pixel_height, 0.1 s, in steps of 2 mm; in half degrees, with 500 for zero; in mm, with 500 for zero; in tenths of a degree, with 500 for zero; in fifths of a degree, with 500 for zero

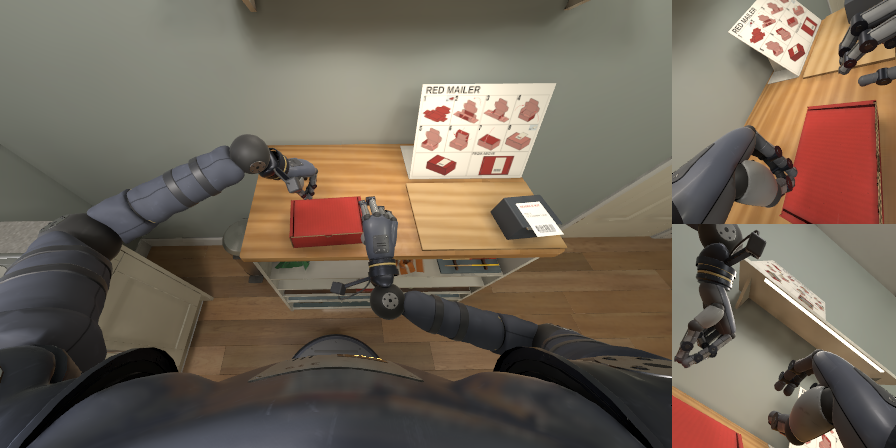R 75 462 337, -7 40 91, -3 -91 40, 26, tips 15 26 124, 24 66 126, 7 67 125, -10 39 65, -21 39 59. L -82 485 412, 0 100 0, -69 0 -72, 0, tips 15 -42 124, 23 -50 125, 6 -50 125, -10 -41 60, -22 -41 54. Base. Head 0 57. Camera 1496, 0 84 54, 100 0 0

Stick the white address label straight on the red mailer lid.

R385208521498501500505t500498500i500503500m500502500r500500500l500500501 L306194505t500496499i500501500m500501500r500500499l500500500 B500500500
